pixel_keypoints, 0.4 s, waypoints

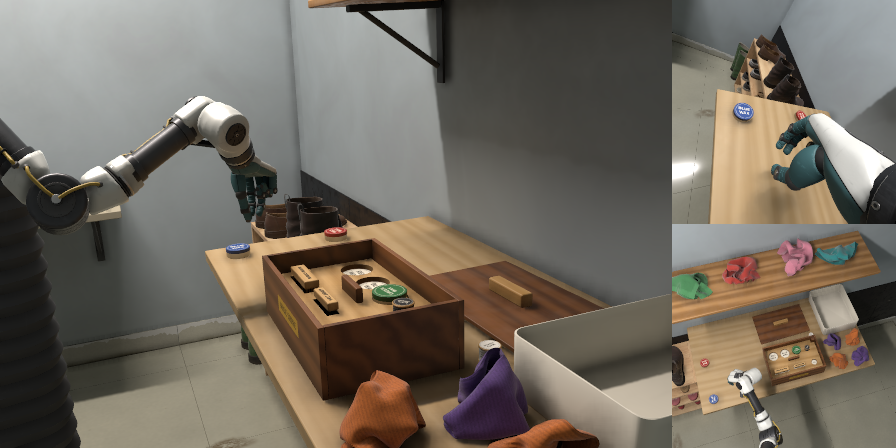R -173 -24 1360, 8 95 30, 28 -31 91, 22, tips 15 28 125, 24 66 126, 6 65 126, -10 40 66, -22 39 60. Base. Camera 476, -6 -96 -27

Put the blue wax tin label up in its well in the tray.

R391381602395463595396455598t500500500r500500500l500500500 B500500500
